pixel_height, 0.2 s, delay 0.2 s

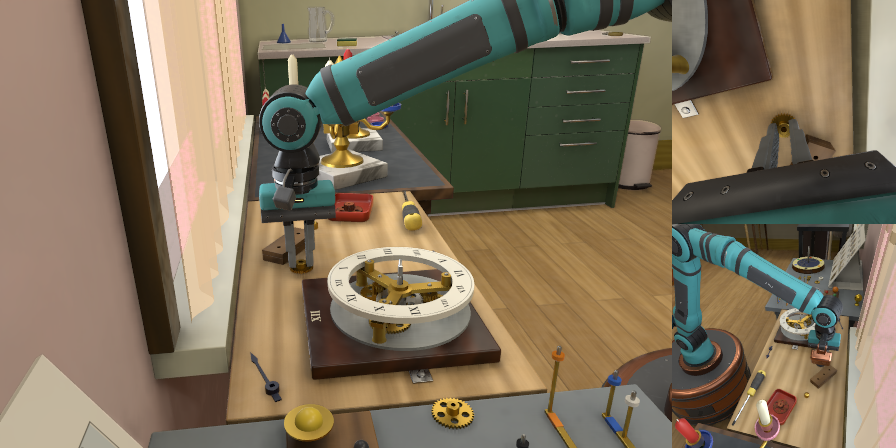R -67 394 790, 0 100 0, -99 0 -11, 16. Camera 417, -1 39 92, 100 3 0

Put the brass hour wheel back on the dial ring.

R300228073500500500484
